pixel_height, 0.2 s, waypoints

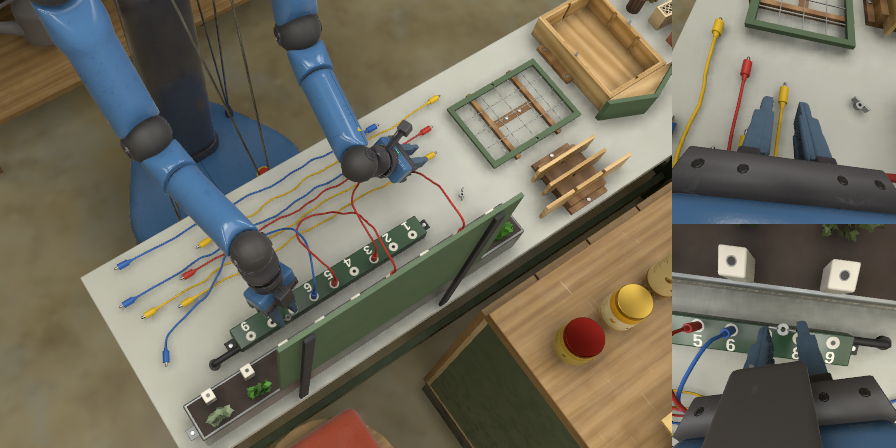R -20 1522 416, 26 93 -25, -63 -3 -78, 29. L 268 1563 796, 64 64 42, 55 0 -83, 26. Base. Camera 1620, 5 93 37, 100 -6 0

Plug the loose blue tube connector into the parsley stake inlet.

R290314087495514491498 L415155057 B500500500
